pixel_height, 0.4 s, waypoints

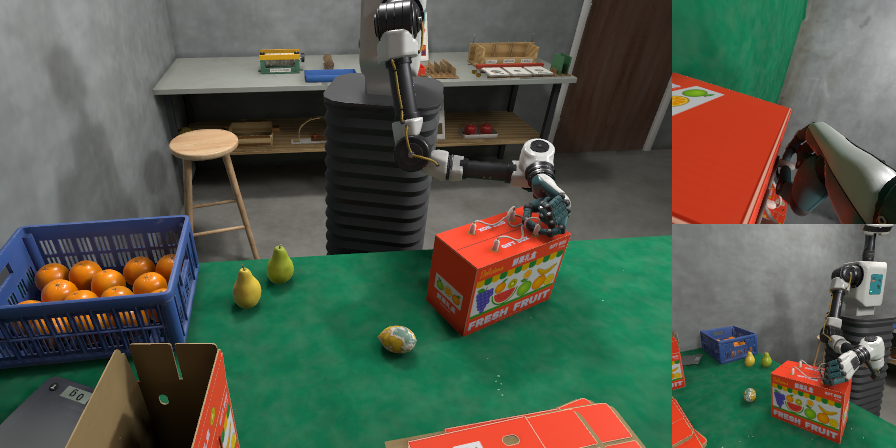R 439 572 847, -66 42 -62, 67 -5 -74, 0, tips 15 38 105, 18 59 108, 6 45 63, -10 43 56, -22 42 51. Base. Camera 781, 0 55 84, 100 0 0

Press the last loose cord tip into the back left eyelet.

R531236195501500501500t505516490i503484490m500499501r500500500l501499500 B500500500
